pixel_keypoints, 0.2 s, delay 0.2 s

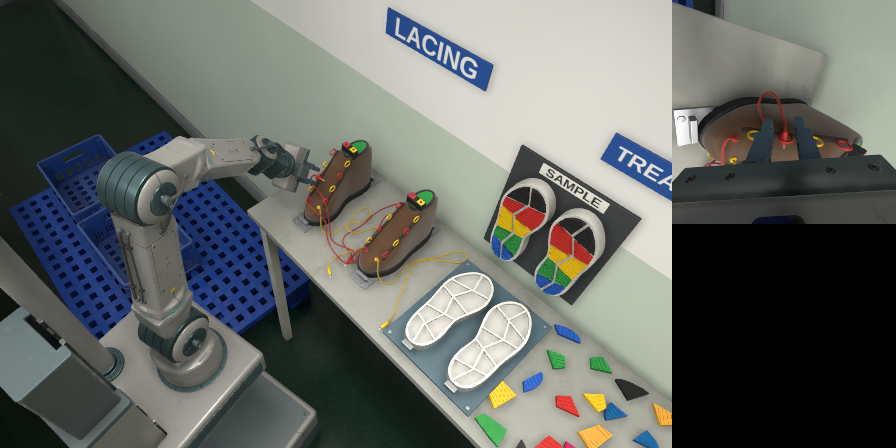R -62 -128 1266, 51 11 85, 34 -94 -8, 25. Camera 1034, 0 -61 -79

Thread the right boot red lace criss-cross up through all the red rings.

R452412491475438495484416490
